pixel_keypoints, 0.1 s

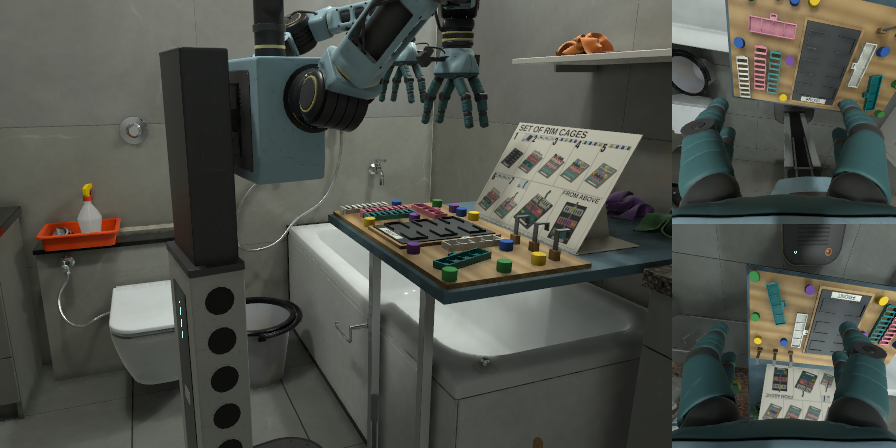R 233 -208 1058, 0 97 25, -47 -22 85, 112, tips 19 -66 131, 19 66 131, -19 66 131, -19 -66 131. L 170 -326 1373, 0 97 25, 47 22 -85, 112, tips 19 66 131, 19 -66 131, -19 -66 131, -19 66 131. Base. Camera 380, 0 -97 -26

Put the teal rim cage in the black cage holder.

R619248500639345500595340500 L566237500580311500551309500 B512526448
